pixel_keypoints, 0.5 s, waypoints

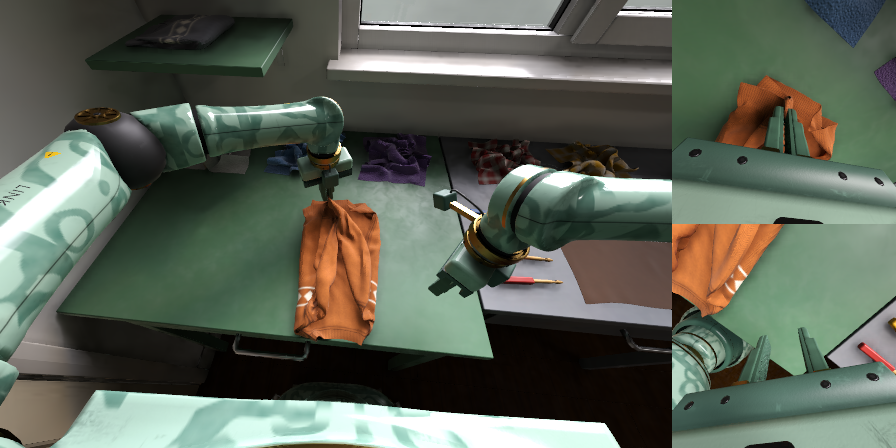R 190 98 418, -11 56 82, 69 -56 47, 37. L -23 -74 598, 1 53 85, 94 -30 17, 4. Base. Head 3 55. Camera 1263, 0 -57 -82

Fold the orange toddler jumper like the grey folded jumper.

R647533501598598501613566501 L484410514493459512482464510 B500500500
